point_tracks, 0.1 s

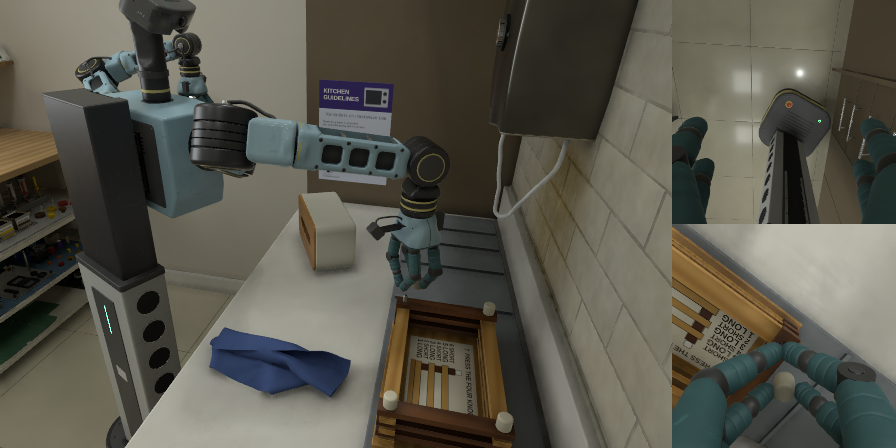R 133 99 795, -2 90 44, -42 -41 81, 0, tips 18 -8 131, 19 5 131, -19 15 131, -19 -16 131. L -442 -327 1400, -2 90 44, 98 10 -14, 112, tips 19 66 131, 19 -66 131, -19 -66 131, -19 66 131. Base. Camera 563, 2 -89 -45
0: (415.8, 217.8, 0.742)
1: (412.4, 281.2, 0.787)
2: (406.2, 275.5, 0.803)
3: (0.018, -0.008, 0.131)
4: (0.019, 0.005, 0.131)
5: (-0.019, 0.015, 0.131)
6: (-0.019, -0.016, 0.131)
10: (190.3, 79.6, 1.347)
11: (214.6, 120.5, 1.391)
12: (175.3, 117.8, 1.410)
13: (0.019, 0.066, 0.131)
14: (0.019, -0.066, 0.131)
15: (-0.019, -0.066, 0.131)
16: (-0.019, 0.066, 0.131)
base: (0.000, 0.000, 0.000)

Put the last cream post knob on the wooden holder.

0: (404.7, 222.6, 0.735)
1: (401.7, 286.3, 0.780)
2: (395.7, 280.5, 0.796)
3: (0.018, -0.006, 0.130)
4: (0.019, 0.001, 0.129)
5: (-0.019, 0.010, 0.129)
6: (-0.019, -0.010, 0.129)
10: (190.2, 79.6, 1.347)
11: (214.5, 120.5, 1.391)
12: (175.3, 117.8, 1.410)
